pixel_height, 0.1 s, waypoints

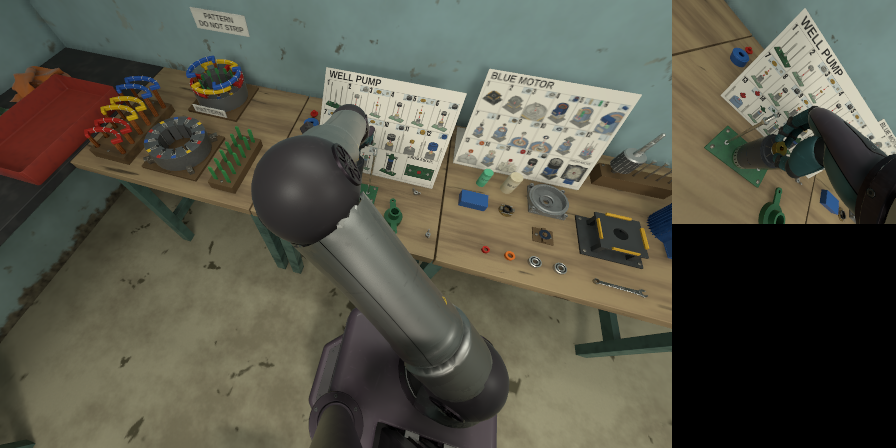R 54 602 556, 12 99 -2, 15 1 99, 15, tips 15 31 124, 24 61 125, 6 61 125, -10 43 56, -22 42 51. Base. Head 17 61. Camera 777, 0 88 48, 100 0 0

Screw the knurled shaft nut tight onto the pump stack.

R354154175500562498486t502516495i498493498m501492497r500500500l501499501 B500500500
